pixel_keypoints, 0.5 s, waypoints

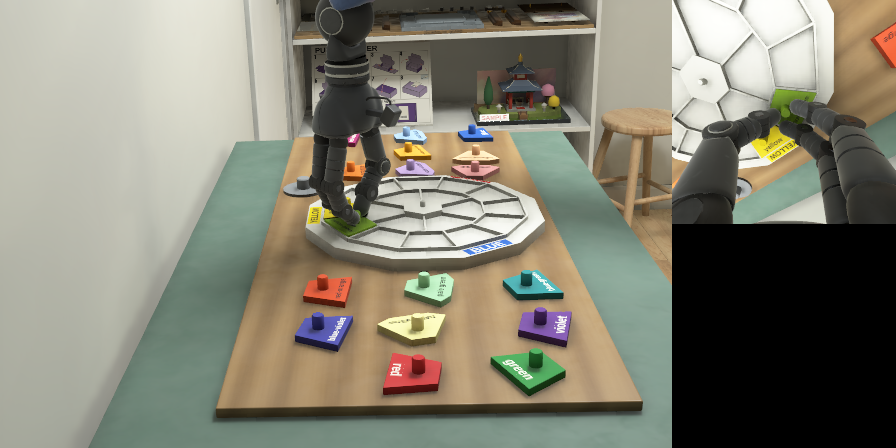R 24 -26 1303, 5 93 36, -71 29 -64, 4, tips 0 -16 176, 15 17 178, -15 4 175. Base. Camera 510, -4 -93 -36

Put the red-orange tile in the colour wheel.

R510320489526439495503452484t500491500i500507500m500519503 B500500500
